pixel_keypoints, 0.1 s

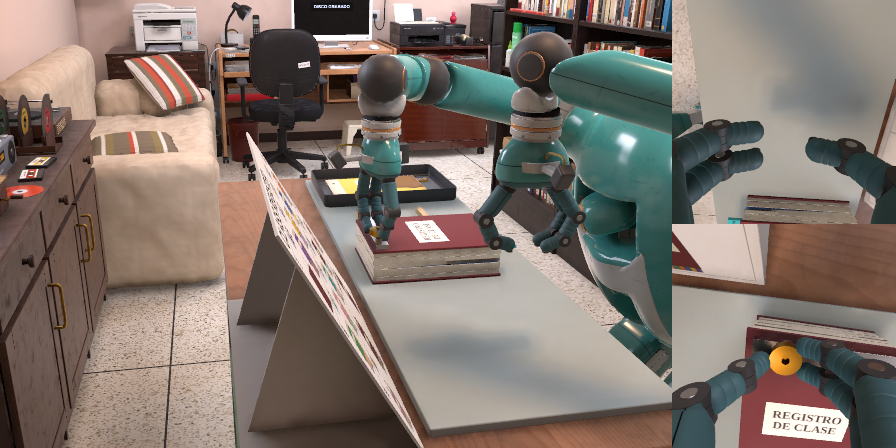R 69 4 1133, 0 94 35, -35 -33 88, 20, tips 0 -19 145, 12 18 146, -12 18 146. L 242 33 907, 1 94 33, -98 7 -17, 30, tips 0 24 129, 12 -23 131, -12 -23 130. Base. Camera 488, 0 -94 -34

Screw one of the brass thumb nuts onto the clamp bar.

R544393501553507503532497498t500498500i500503500m500503500 L695401500t500500500i500499500m500501500 B500500500
